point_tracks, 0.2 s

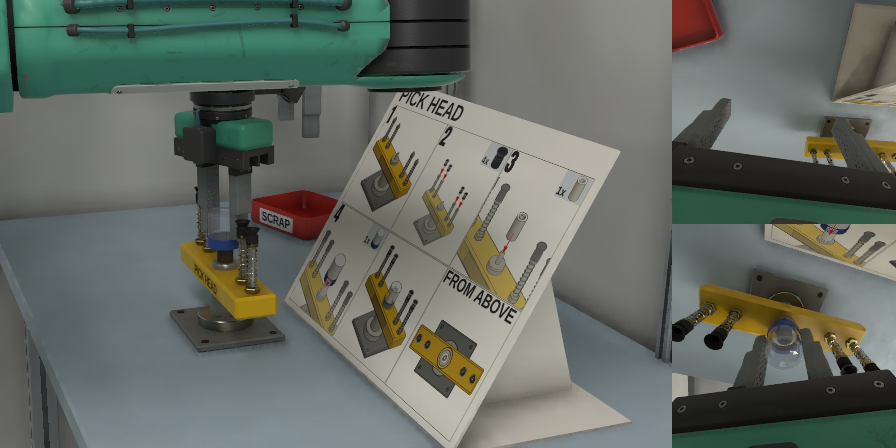R -123 0 1238, -1 96 27, 75 19 -64, 35. L -48 -133 1422, -2 96 27, 29 26 -92, 110. Base. Camera 460, 2 -96 -27
0: (221.8, 115.8, 1.206)
1: (206.9, 218.5, 1.256)
2: (241.1, 227.8, 1.221)
10: (298.0, 22.5, 1.390)
11: (310.7, 127.6, 1.362)
12: (284.2, 109.3, 1.482)
base: (0.000, 0.000, 0.000)

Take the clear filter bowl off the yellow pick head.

0: (220.5, 92.1, 1.199)
1: (209.4, 197.0, 1.247)
2: (235.8, 204.6, 1.215)
10: (297.5, 22.3, 1.389)
11: (310.3, 127.4, 1.362)
12: (283.8, 109.1, 1.481)
